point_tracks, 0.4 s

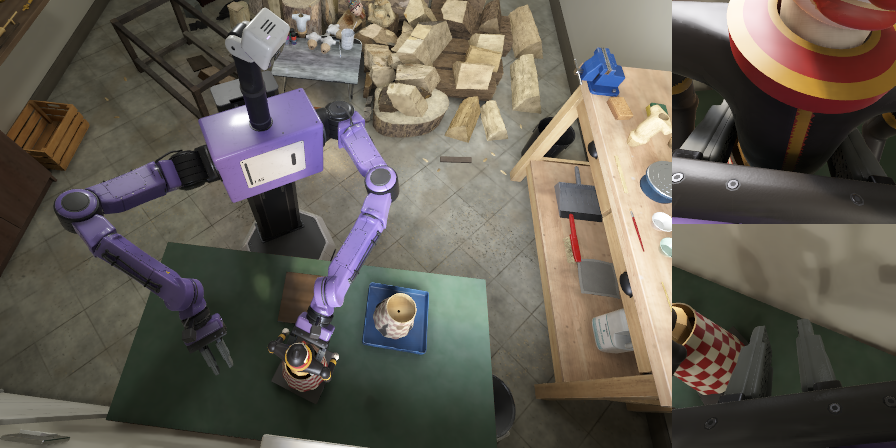R -290 360 928, 41 90 16, -87 44 -24, 26. L -95 366 963, -37 92 13, -90 -39 17, 72. Base. Camera 1277, 3 -44 -90
0: (199.6, 323.9, 0.909)
1: (230.0, 359.2, 0.933)
2: (213.2, 368.7, 0.922)
10: (316.0, 320.8, 0.948)
11: (284.1, 352.9, 0.971)
12: (314.8, 368.8, 0.955)
base: (0.000, 0.000, 0.000)

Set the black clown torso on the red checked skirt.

0: (199.5, 323.7, 0.909)
1: (229.9, 359.1, 0.933)
2: (213.2, 368.6, 0.922)
10: (315.8, 321.0, 0.953)
11: (285.8, 353.8, 0.975)
12: (313.0, 367.8, 0.961)
